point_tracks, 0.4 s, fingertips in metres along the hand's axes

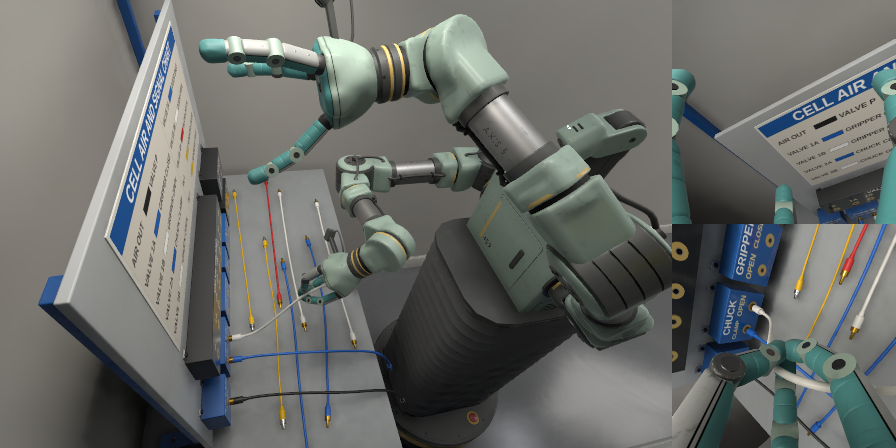R -69 155 778, -73 46 49, 68 52 51, 0, tips 0 -4 147, 5 4 148, -4 4 149. L -105 -133 376, -97 21 -6, -20 -73 65, 142, tips 0 82 147, 71 -41 147, -71 -41 147. Base. Camera 1732, 8 -67 -74
0: (344.0, 270.5, 0.719)
1: (301.2, 289.6, 0.773)
2: (307.6, 293.3, 0.783)
3 thumb: (0.000, -0.004, 0.147)
4 index: (0.005, 0.004, 0.148)
5 middle: (-0.004, 0.004, 0.149)
10: (345.7, 80.9, 0.383)
11: (237.5, 68.7, 0.428)
12: (240.8, 145.1, 0.323)
13 thumb: (0.000, 0.082, 0.147)
14 index: (0.071, -0.041, 0.147)
15 middle: (-0.071, -0.041, 0.147)
base: (0.000, 0.000, 0.000)

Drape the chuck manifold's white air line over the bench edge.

0: (381.9, 261.7, 0.713)
1: (329.7, 274.5, 0.770)
2: (358.2, 291.0, 0.804)
3 thumb: (0.000, 0.034, 0.114)
4 index: (-0.038, -0.022, 0.095)
5 middle: (0.040, -0.023, 0.093)
10: (346.2, 80.1, 0.383)
11: (238.0, 68.1, 0.428)
12: (241.4, 144.1, 0.323)
